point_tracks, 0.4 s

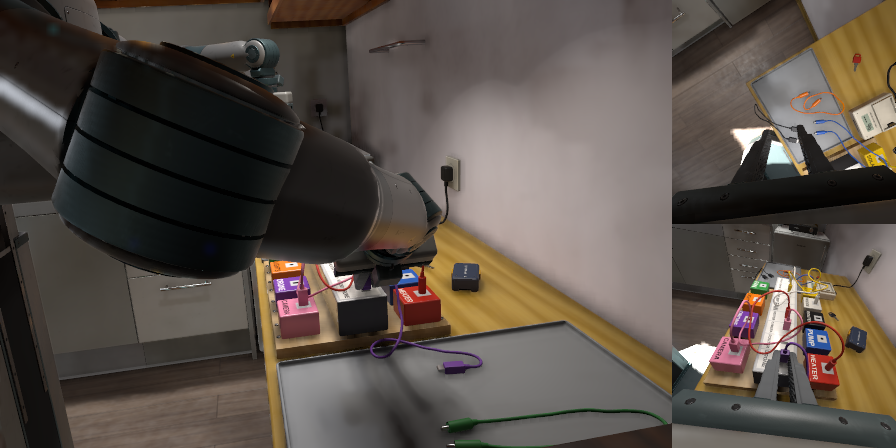R 48 85 808, -9 37 92, 98 -11 14, 14. L -168 -165 1347, 6 96 27, 98 -1 -19, 46. Base. Camera 400, -6 -96 -26
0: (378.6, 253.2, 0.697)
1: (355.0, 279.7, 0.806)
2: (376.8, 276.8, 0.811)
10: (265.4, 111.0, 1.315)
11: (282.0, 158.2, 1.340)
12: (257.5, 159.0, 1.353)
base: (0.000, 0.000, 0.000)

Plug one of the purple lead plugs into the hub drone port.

0: (378.7, 258.9, 0.701)
1: (359.6, 284.7, 0.810)
2: (372.2, 283.1, 0.812)
10: (265.6, 111.0, 1.315)
11: (282.1, 158.2, 1.341)
12: (257.7, 158.9, 1.353)
